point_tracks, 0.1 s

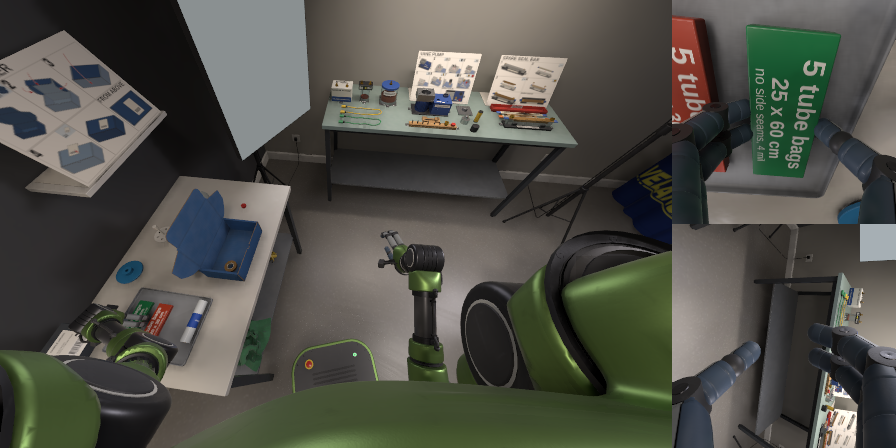R 183 67 801, -24 -38 89, -16 -89 -42, 40, tips 0 -29 145, 12 28 147, -12 28 147. L -778 369 867, 2 42 91, -99 -12 8, 50, tips 0 34 145, 12 -33 146, -12 -33 146. Base. Camera 952, 0 -54 -84
0: (403.2, 259.4, 0.693)
1: (386.6, 248.8, 0.813)
2: (385.6, 234.5, 0.788)
3: (0.000, -0.029, 0.145)
4: (0.012, 0.028, 0.147)
5: (-0.012, 0.028, 0.147)
10: (104.5, 316.9, 0.758)
11: (125.6, 316.9, 0.870)
12: (142.2, 319.7, 0.864)
13: (0.000, 0.034, 0.145)
14: (0.012, -0.033, 0.146)
15: (-0.012, -0.033, 0.146)
base: (0.000, 0.000, 0.000)

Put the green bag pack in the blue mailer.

0: (403.2, 259.4, 0.693)
1: (386.6, 248.9, 0.813)
2: (385.5, 234.5, 0.788)
10: (104.5, 317.0, 0.758)
11: (127.4, 317.2, 0.869)
12: (140.4, 319.5, 0.865)
13: (0.000, 0.012, 0.139)
14: (0.012, -0.016, 0.143)
15: (-0.012, -0.015, 0.142)
